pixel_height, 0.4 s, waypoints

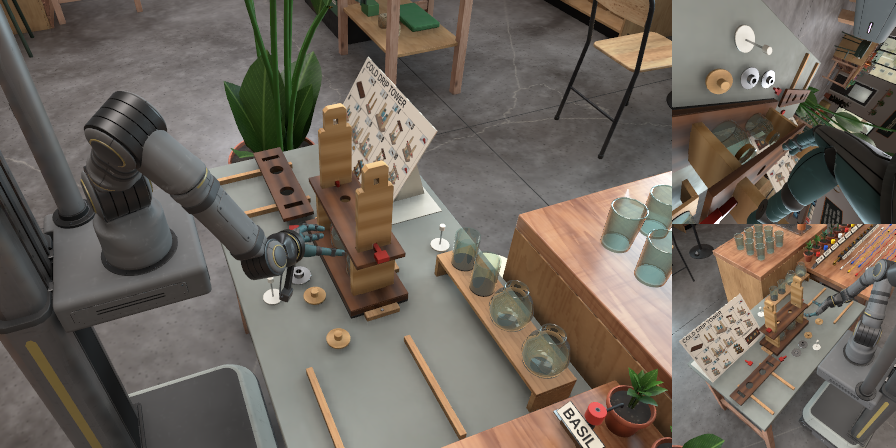R -35 809 836, 85 39 35, -46 23 85, 81, tips 12 -9 104, 18 85 106, 3 88 105. Base. Camera 1011, -2 67 74, 100 3 0

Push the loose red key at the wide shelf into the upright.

R335243211529527513499t500501500i500502499m500500500 B500500500
